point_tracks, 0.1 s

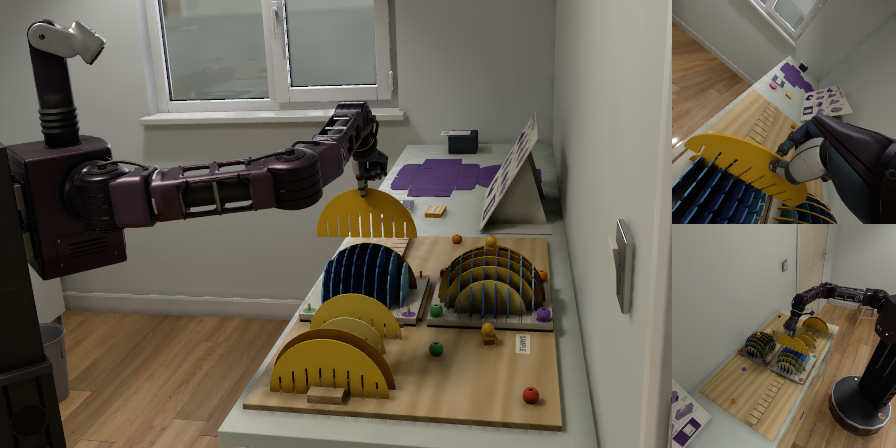R 63 -69 1641, 7 94 34, 32 -34 88, 0, tips 17 33 104, 18 44 105, 5 33 54, -8 32 49, -18 32 46. Base. Camera 683, -6 -95 -30
0: (361.8, 134.3, 1.600)
1: (363.5, 191.5, 1.633)
2: (366.3, 188.6, 1.650)
3: (0.017, 0.033, 0.104)
4: (0.018, 0.044, 0.105)
5: (0.005, 0.033, 0.054)
6: (-0.008, 0.032, 0.049)
7: (-0.018, 0.032, 0.046)
base: (0.000, 0.000, 0.000)

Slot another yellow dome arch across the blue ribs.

0: (361.7, 138.9, 1.603)
1: (363.4, 196.0, 1.635)
2: (366.2, 193.1, 1.653)
3: (0.017, 0.042, 0.101)
4: (0.017, 0.036, 0.101)
